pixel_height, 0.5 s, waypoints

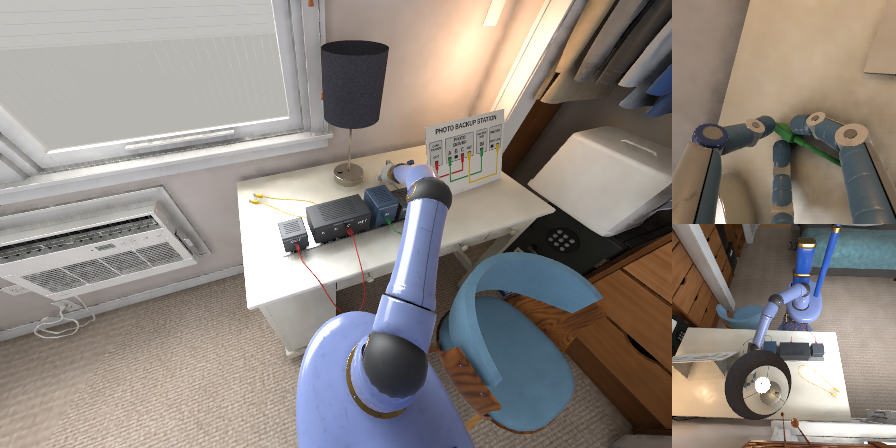R 237 638 878, 0 59 81, 2 81 -59, 19, tips 0 -18 146, 15 7 145, -16 6 145. Base. Camera 655, 0 75 66, 100 0 0

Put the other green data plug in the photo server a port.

R386174015499500499481t500515493i480491489m520491489 B500500500
